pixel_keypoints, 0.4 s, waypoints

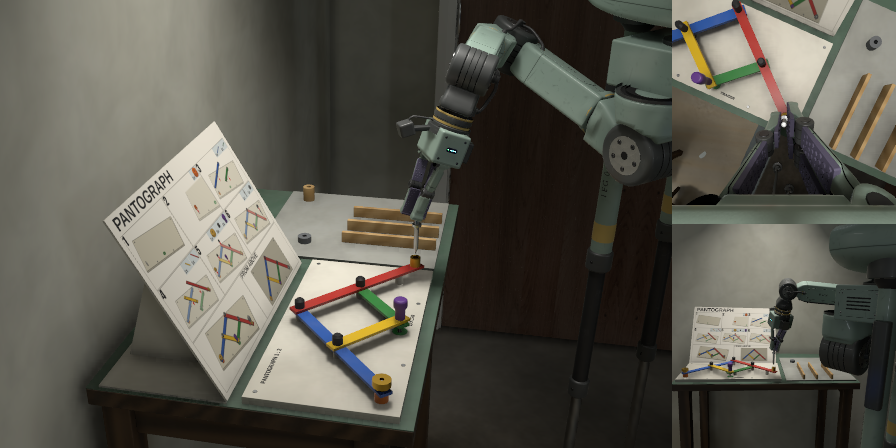R 136 -25 1402, -32 89 31, -20 -39 90, 7. Base. Camera 706, 0 -91 -42

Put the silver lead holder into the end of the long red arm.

R605381501581483503577476499 B500500500
